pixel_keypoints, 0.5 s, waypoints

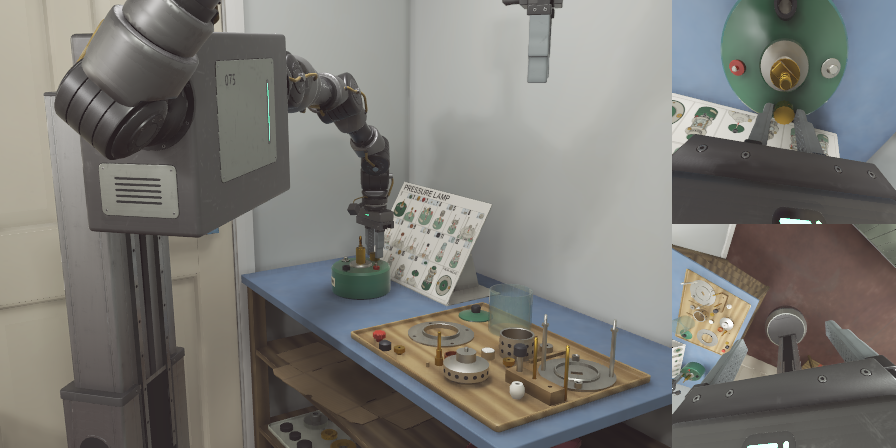R 243 -184 888, 2 97 23, -28 23 -93, 110. L 105 76 2014, 1 97 23, -54 -19 82, 30. Base. Camera 639, -2 -97 -23

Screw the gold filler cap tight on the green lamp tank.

R705126499702267500699273499 L537476500541537499534543501 B500500500
